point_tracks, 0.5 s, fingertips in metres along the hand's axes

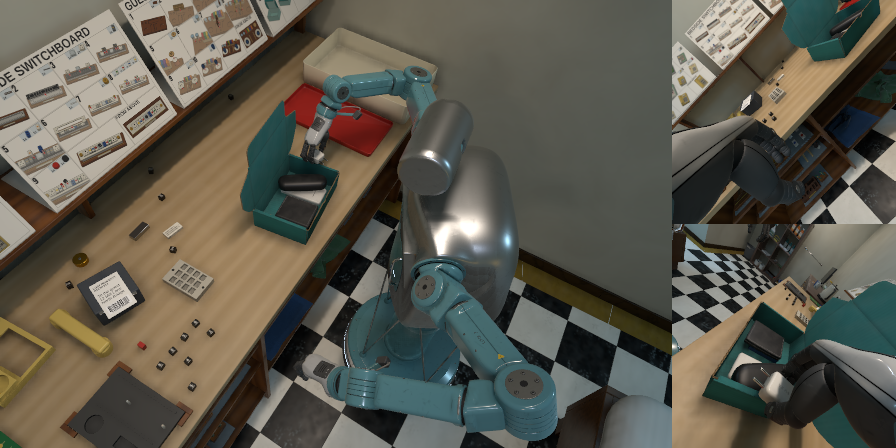R -65 -219 1502, -8 57 82, -62 61 -49, 30, tips 15 23 124, 21 68 125, 5 69 125. L -40 356 1072, -8 58 81, 82 51 -28, 40, tips 15 -19 124, 21 -74 125, 4 -74 125. Base. Camera 2017, 8 -58 -81
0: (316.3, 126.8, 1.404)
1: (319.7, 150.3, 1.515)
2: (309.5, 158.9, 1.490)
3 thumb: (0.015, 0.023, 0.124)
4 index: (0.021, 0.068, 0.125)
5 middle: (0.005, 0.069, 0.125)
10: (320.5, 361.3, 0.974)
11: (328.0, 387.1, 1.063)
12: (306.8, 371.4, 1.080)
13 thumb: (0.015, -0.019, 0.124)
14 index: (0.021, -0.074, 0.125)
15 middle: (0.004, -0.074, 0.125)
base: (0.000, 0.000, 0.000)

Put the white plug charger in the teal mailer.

0: (301.3, 147.1, 1.357)
1: (303.4, 171.1, 1.464)
2: (297.4, 178.3, 1.445)
3 thumb: (0.017, 0.043, 0.119)
4 index: (0.021, 0.055, 0.122)
5 middle: (0.004, 0.062, 0.123)
10: (320.2, 361.3, 0.974)
11: (327.8, 387.0, 1.064)
12: (306.6, 371.3, 1.080)
13 thumb: (0.015, -0.020, 0.124)
15 middle: (0.004, -0.075, 0.125)
